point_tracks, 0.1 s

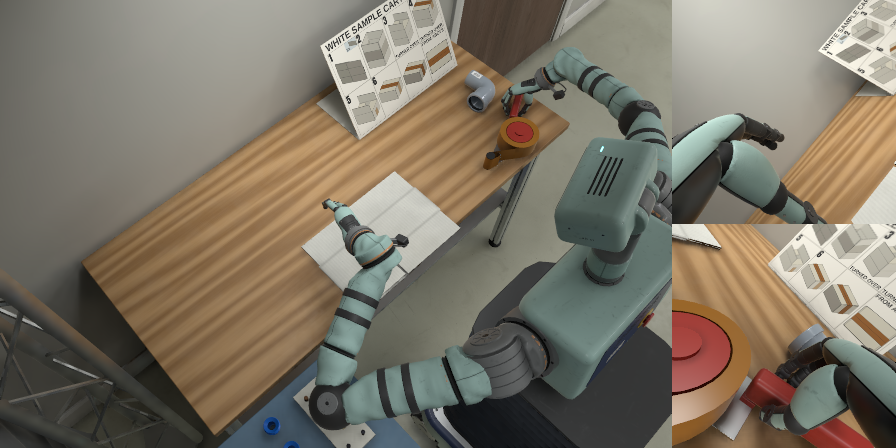R 517 -326 1759, -5 69 72, -94 -27 19, 21, tips 12 21 104, 20 55 106, 4 55 106. L 10 -1 1349, -19 14 97, 50 87 -3, 81, tips 13 10 103, 18 -89 104, 3 -89 105. Base. Camera 1419, -4 -49 -87
0: (524.5, 75.1, 1.672)
1: (520.1, 112.6, 1.755)
2: (505.9, 109.3, 1.763)
3: (0.012, 0.021, 0.104)
4: (0.020, 0.055, 0.106)
5: (0.004, 0.055, 0.106)
10: (351.5, 214.2, 1.232)
11: (351.0, 242.2, 1.348)
12: (328.4, 203.1, 1.350)
13: (0.013, 0.010, 0.103)
14: (0.018, -0.089, 0.104)
15: (0.003, -0.089, 0.105)
base: (0.000, 0.000, 0.000)

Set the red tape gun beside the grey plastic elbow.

0: (524.5, 75.2, 1.672)
1: (522.1, 113.2, 1.753)
2: (503.9, 108.8, 1.764)
3: (0.012, 0.014, 0.104)
4: (0.020, 0.063, 0.106)
5: (0.004, 0.063, 0.106)
10: (351.5, 214.2, 1.232)
11: (351.0, 242.1, 1.347)
12: (328.4, 203.1, 1.350)
